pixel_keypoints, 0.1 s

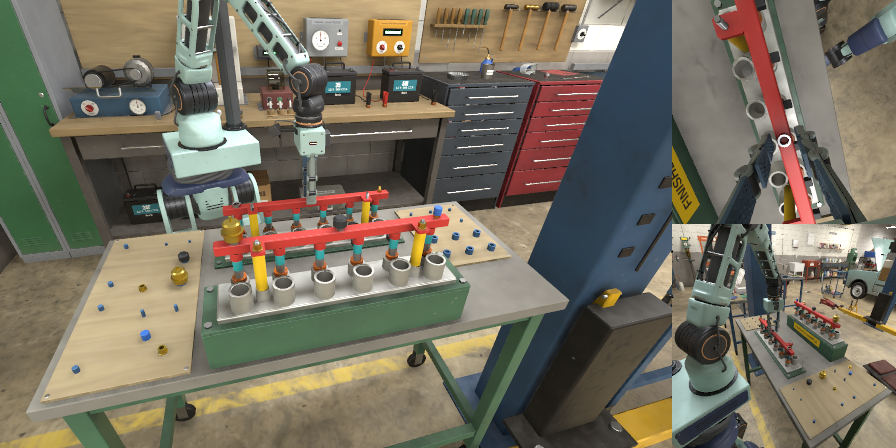R -70 -83 916, -3 84 54, -26 -53 81, 33. Base. Camera 567, 3 -84 -54

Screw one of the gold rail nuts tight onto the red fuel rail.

R468378481471449485467438479 B500500500
